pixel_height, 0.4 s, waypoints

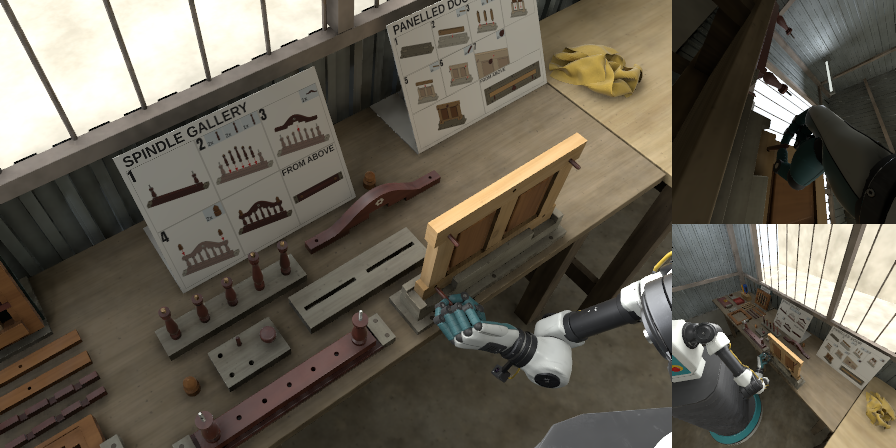R 193 963 518, -50 -23 83, -77 -32 -55, 0, tips 18 34 107, 19 52 108, 6 44 67, -10 42 59, -22 41 54. Base. Camera 1051, 0 82 58, 100 0 0

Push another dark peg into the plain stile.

R443292090497504503500t500502499i500496498m500500500r500499501l501499501 B500500500
